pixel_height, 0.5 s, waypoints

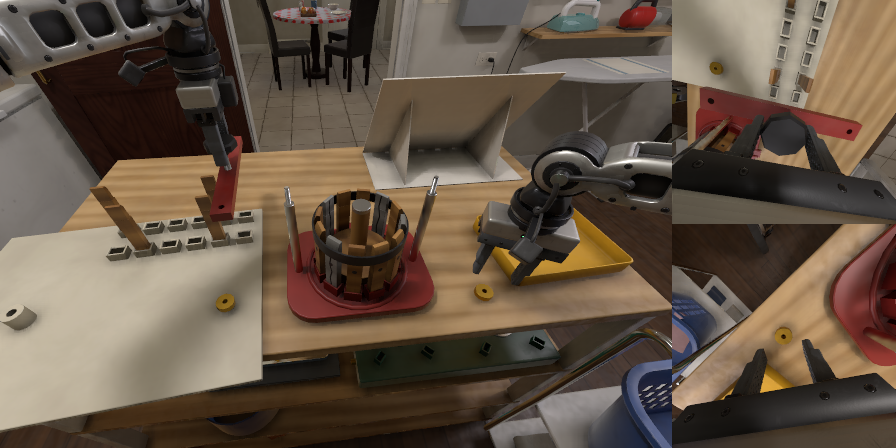R 272 388 285, 0 100 0, -93 0 37, 50. L -200 252 448, 0 100 0, -19 0 98, 55. Base. Head 5 44. Camera 462, 0 70 72, 100 0 0

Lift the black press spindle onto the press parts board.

R497270075500500500500 L234183135502499499490 E501500
